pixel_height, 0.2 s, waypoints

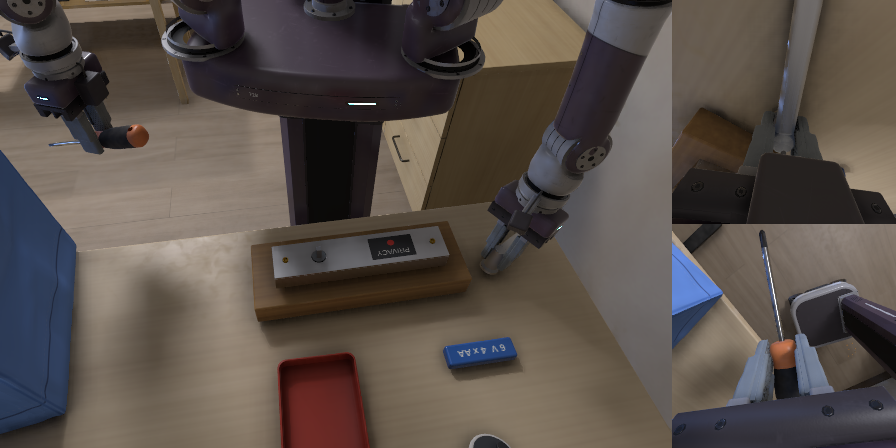R -361 454 519, 1 100 1, 23 -1 97, 26. L 283 587 397, -18 97 -14, 64 1 -77, 23. Base. Camera 621, 2 79 62, 100 -2 0

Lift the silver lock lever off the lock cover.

R097137167500500500474 L496256029499501501477 B500500500
